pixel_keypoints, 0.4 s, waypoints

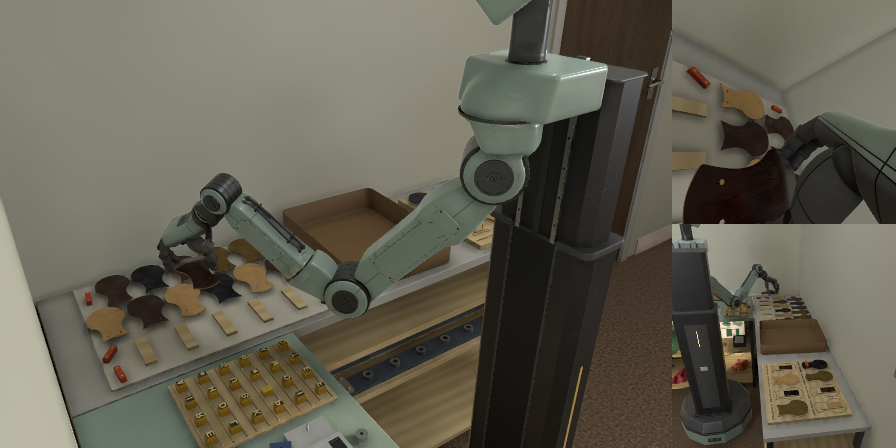R -347 94 1410, 8 67 74, -98 -9 19, 85, tips 19 4 149, 31 109 150, 8 107 150, -13 49 78. Base. Camera 879, -2 -89 -45

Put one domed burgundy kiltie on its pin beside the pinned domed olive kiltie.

R393474573422524569387520568t500502500i500498500m500500500r500500500 B500500500
